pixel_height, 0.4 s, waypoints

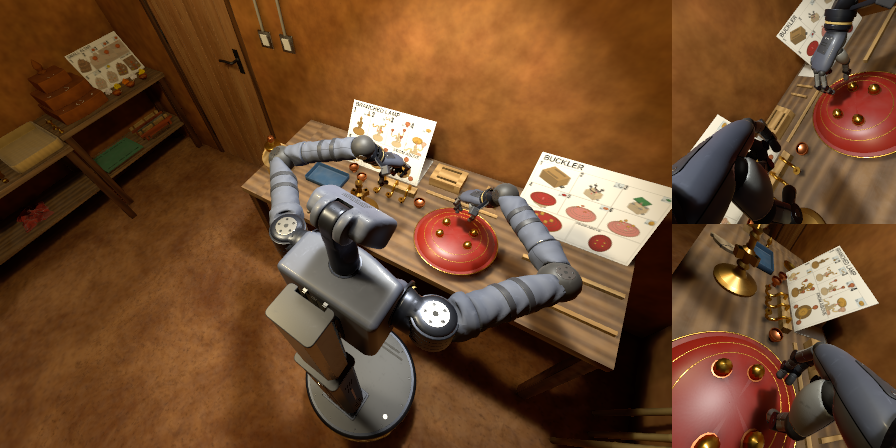R 361 995 739, 0 100 0, -50 0 87, 39, tips 15 20 124, 24 74 125, 6 74 125, -10 40 66, -22 39 59. L 103 853 804, 0 100 0, -90 0 -44, 29, tips 16 -17 107, 17 -77 108, 6 -44 74, -10 -40 66, -21 -39 60. Base. Camera 1165, -10 80 59, 99 12 0

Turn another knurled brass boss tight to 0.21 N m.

R472220150500469500500t500500500m500501500l500500500 L393180312t500501500i500500500m500500500r500500500l500500500 B500500500
